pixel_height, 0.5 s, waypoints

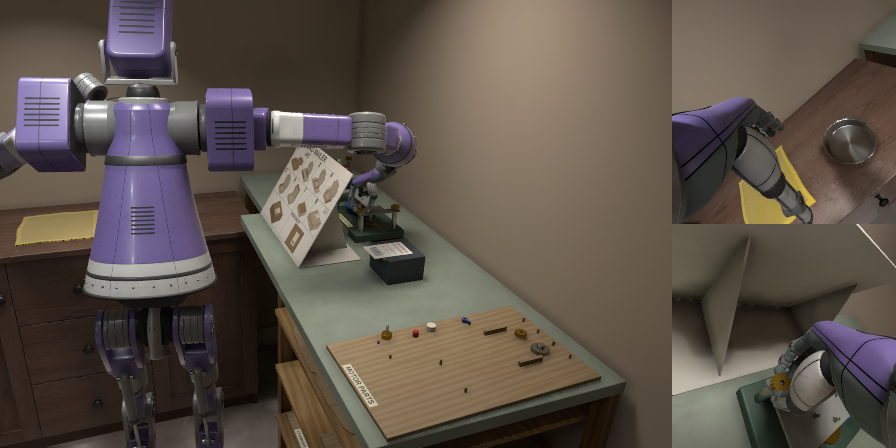R 107 617 1567, 0 100 -1, -90 1 44, 18, tips 14 31 124, 24 65 125, 6 64 125, -10 42 57. L -672 482 1652, 0 100 0, 18 0 -98, 96, tips 15 12 123, 21 -106 124, 4 -106 125, -13 -107 122. Base. Camera 725, 2 39 92, 100 -4 0

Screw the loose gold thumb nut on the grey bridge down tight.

R361207109501534500502t500499500i500501500m500501500r500499501 L111146245500500500500
